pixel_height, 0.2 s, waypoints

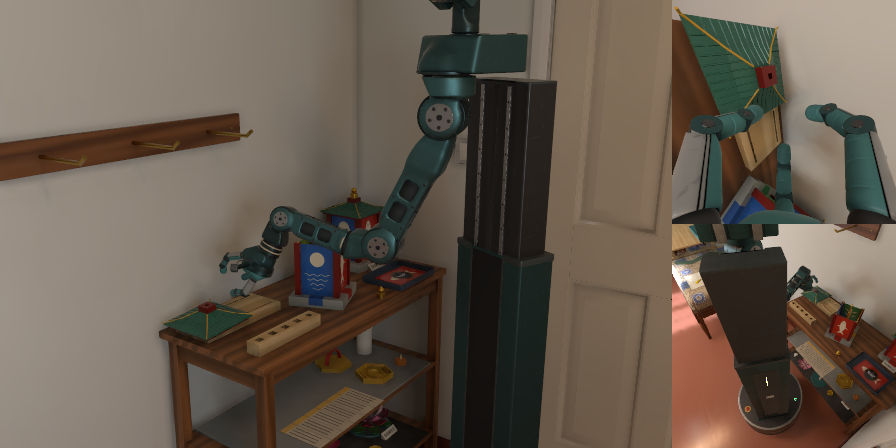R -278 630 1754, -64 59 49, -5 -67 74, 58, tips 0 -37 153, 33 19 153, -32 19 153. Base. Camera 782, 0 26 96, 100 1 0

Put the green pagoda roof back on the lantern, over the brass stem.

R207286130465529521499t500500500i500500500m500500500 B500500500
